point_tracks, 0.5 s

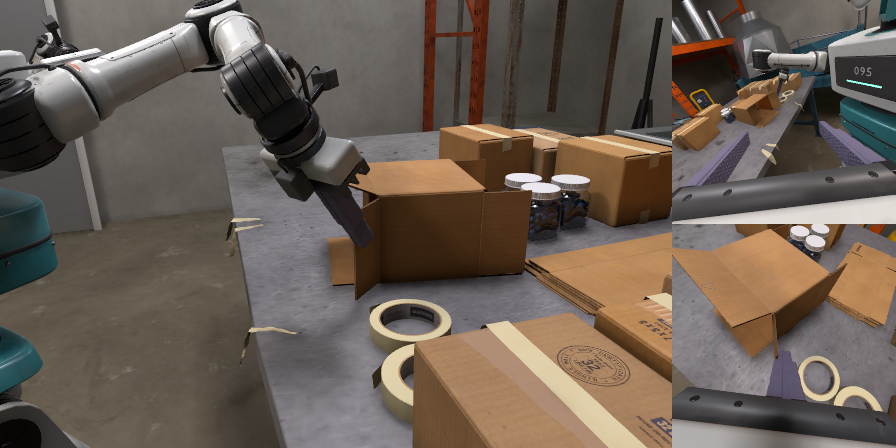R 34 15 686, 44 62 65, 69 22 -69, 0. L -478 -276 1048, 69 51 -52, -72 41 -56, 128. Camera 1263, -4 -94 -35
0: (319.4, 173.3, 0.608)
1: (355.1, 232.1, 0.693)
2: (365.8, 235.6, 0.679)
10: (79.4, 69.5, 1.110)
11: (68.1, 99.4, 1.006)
12: (137.8, 80.7, 1.090)

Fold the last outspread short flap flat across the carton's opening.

0: (295.1, 200.7, 0.704)
1: (338.1, 242.8, 0.788)
2: (346.3, 246.5, 0.773)
10: (79.3, 69.5, 1.110)
11: (68.0, 99.3, 1.007)
12: (137.7, 80.6, 1.090)
